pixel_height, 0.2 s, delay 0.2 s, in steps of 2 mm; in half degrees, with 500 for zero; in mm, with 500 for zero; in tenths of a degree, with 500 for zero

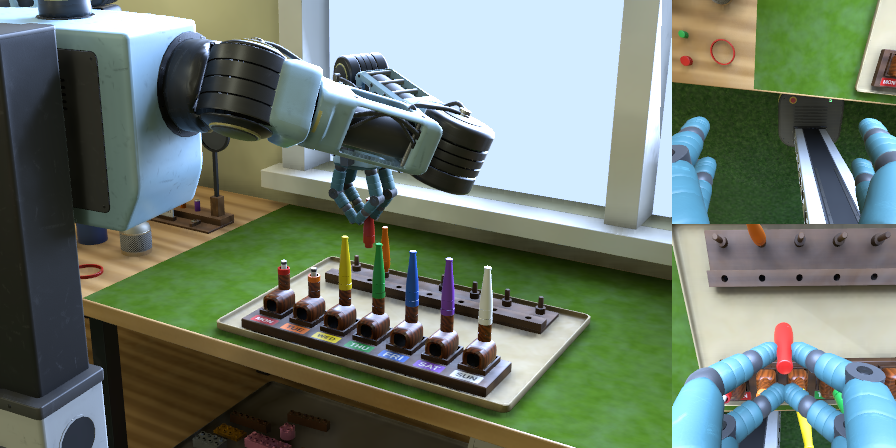R 39 488 1443, 1 100 1, 84 0 -54, 6, tips 19 -11 130, 19 11 130, -19 6 128, -19 -5 128. L -360 352 1480, 0 100 0, 89 0 -46, 112, tips 19 66 131, 19 -66 131, -19 -66 131, -19 66 131. Base. Camera 1439, 0 33 94, 100 1 0

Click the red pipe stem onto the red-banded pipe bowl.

R289213483499500501494t500518491i500471483m500479487r500521487 L108126544500500500500 B500500500
